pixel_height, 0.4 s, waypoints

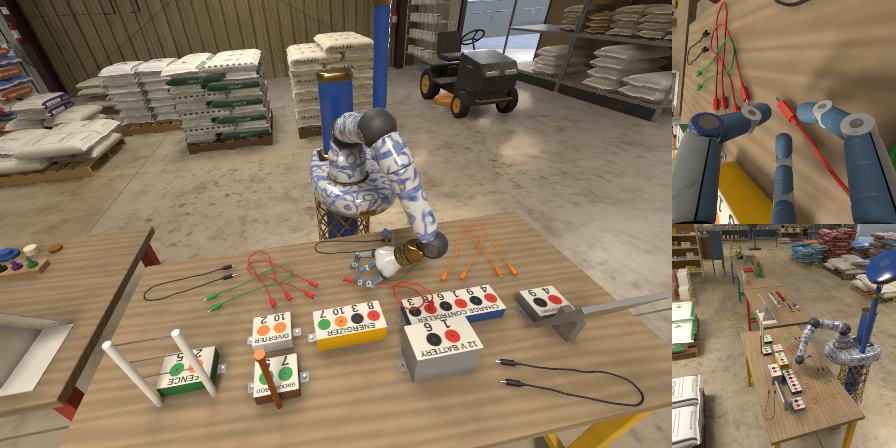R 30 671 654, -76 60 25, 57 80 -19, 29, tips 0 -22 147, 20 11 147, -19 11 146. Base. Camera 714, -3 60 80, 100 6 0

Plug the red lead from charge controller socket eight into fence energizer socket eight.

R350276020500498500500t500500500i500500500m500500500 B500500500
